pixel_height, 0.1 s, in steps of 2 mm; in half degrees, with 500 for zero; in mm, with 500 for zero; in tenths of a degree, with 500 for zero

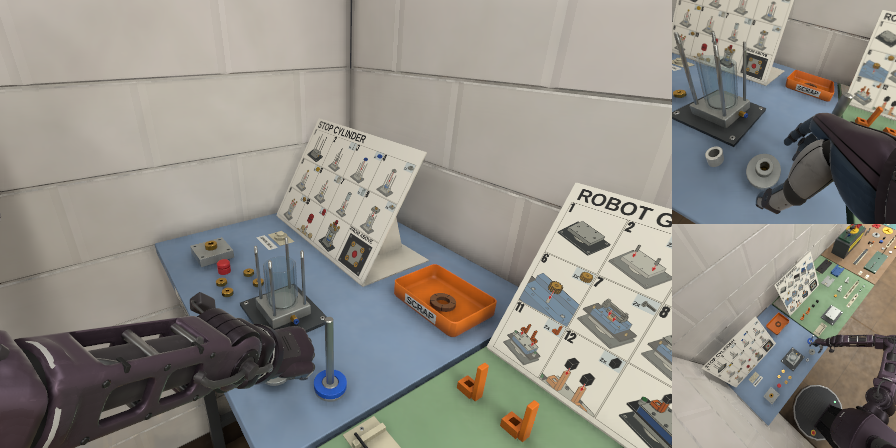R -85 429 426, -26 88 39, 84 0 55, 44, tips 13 1 104, 12 78 105, 6 37 62, -8 34 56, -17 33 50. Base. Camera 1328, 0 44 90, 100 1 0

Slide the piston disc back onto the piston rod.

R275353450500500500501t500500500m500500500r500500500l500500500 B500500500
